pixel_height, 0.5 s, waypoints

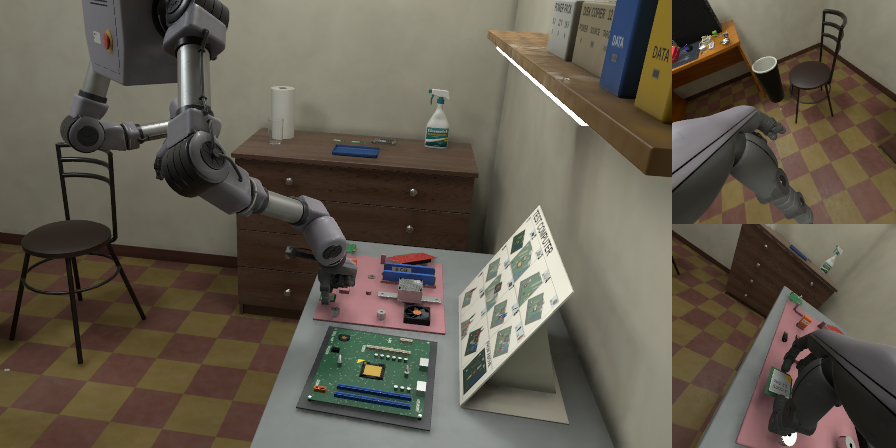R 16 688 1219, -1 100 -1, 30 1 95, 19, tips 15 22 109, 23 68 109, 5 45 64, -12 42 57, -28 39 52. L -477 574 1821, 29 92 25, 95 -27 -13, 96, tips 15 12 123, 26 -105 124, 5 -106 125, -16 -106 122, -40 -102 103. Base. Camera 713, 2 38 93, 100 -4 0

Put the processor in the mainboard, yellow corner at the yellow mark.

R325300058486456484485t500504499i499496499m500500500r500500500l500500500 L180168139 B500500500
